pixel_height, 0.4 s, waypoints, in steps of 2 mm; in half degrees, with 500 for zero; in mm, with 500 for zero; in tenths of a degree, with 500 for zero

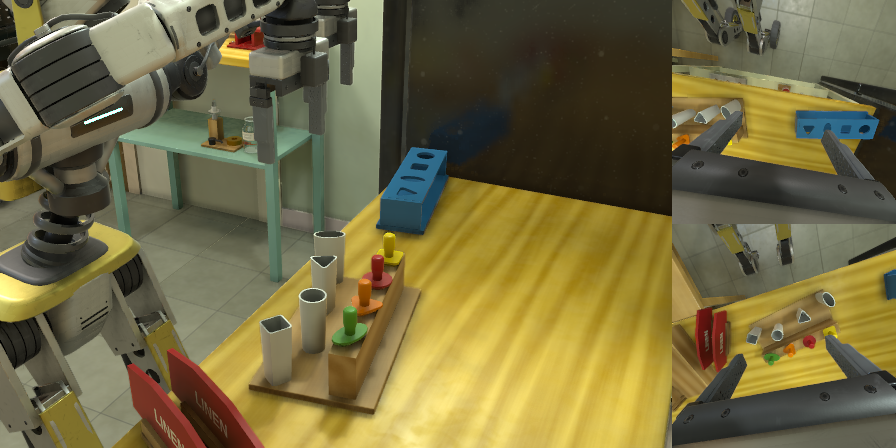R -56 336 915, 0 100 0, 50 0 87, 110. L -12 356 1221, 0 100 0, 49 0 87, 110. Base. Camera 1497, 0 45 89, 100 0 0

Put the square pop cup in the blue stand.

R292137580 L329089564484491504500 B500500500
